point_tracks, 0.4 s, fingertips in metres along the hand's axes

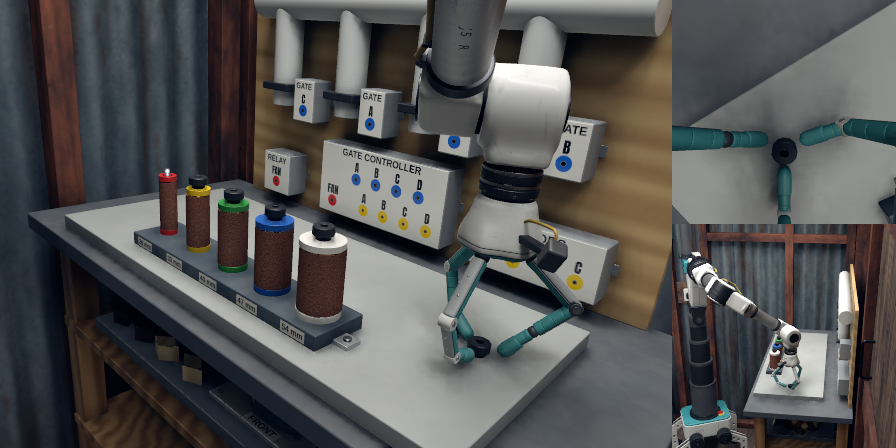R 158 162 607, -7 94 33, -97 -14 20, 38, tips 0 -25 167, 22 12 168, -22 13 167. Base. Camera 1196, 7 -94 -32
0: (492.7, 268.8, 0.568)
1: (500.8, 370.5, 0.602)
2: (448.8, 360.5, 0.613)
3 thumb: (0.000, -0.025, 0.167)
4 index: (0.022, 0.012, 0.168)
5 middle: (-0.022, 0.013, 0.167)
base: (0.000, 0.000, 0.000)

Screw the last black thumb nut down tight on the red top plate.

0: (492.4, 268.6, 0.568)
1: (495.2, 369.4, 0.602)
2: (453.7, 361.4, 0.611)
3 thumb: (0.000, -0.019, 0.167)
4 index: (0.016, 0.009, 0.167)
5 middle: (-0.016, 0.009, 0.167)
